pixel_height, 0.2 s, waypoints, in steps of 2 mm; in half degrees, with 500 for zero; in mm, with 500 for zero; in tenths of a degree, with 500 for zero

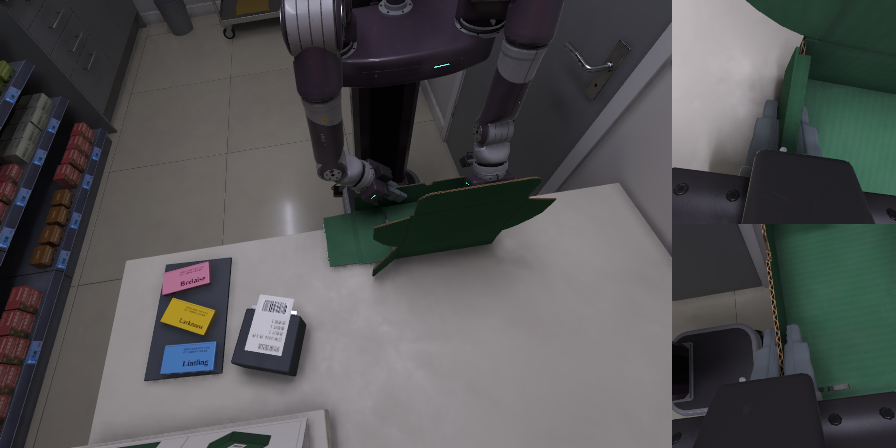R 100 700 479, 71 70 7, 13 -3 -99, 7. L 300 716 396, 7 85 -53, -99 0 -13, 13. Base. Camera 1605, -8 87 50, 100 9 0

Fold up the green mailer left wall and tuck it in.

R398193452501500500493 L485222444498500499499 B500500500
